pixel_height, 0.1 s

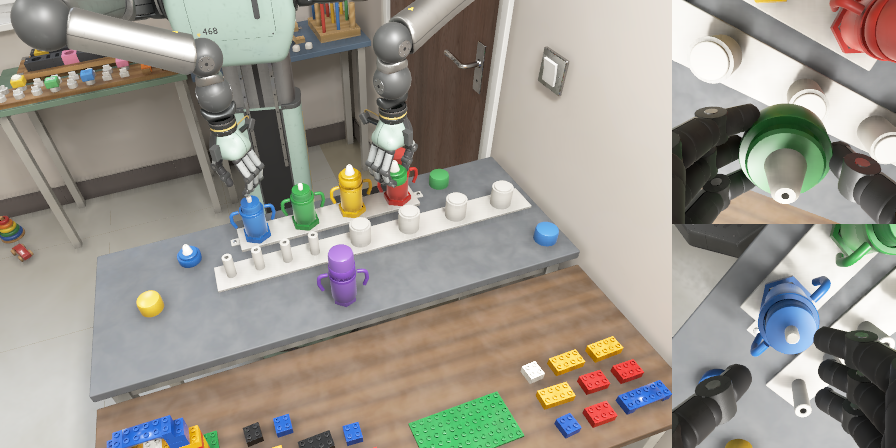R -286 749 968, 3 100 -3, 91 -4 -41, 43, tips 0 -31 145, 23 28 146, 0 30 147, -23 28 147. L 80 739 962, 2 100 0, 77 -1 64, 50, tips 0 36 144, 23 -24 145, 0 -32 147, -23 -23 145. Base. Camera 933, -5 68 73, 100 7 0

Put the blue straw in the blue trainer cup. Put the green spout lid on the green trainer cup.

R228180198499451502522t500487500i500512500m500512500r500512500 L363170193501495501485t500453478i500523492m500534489r500523492 B500500500
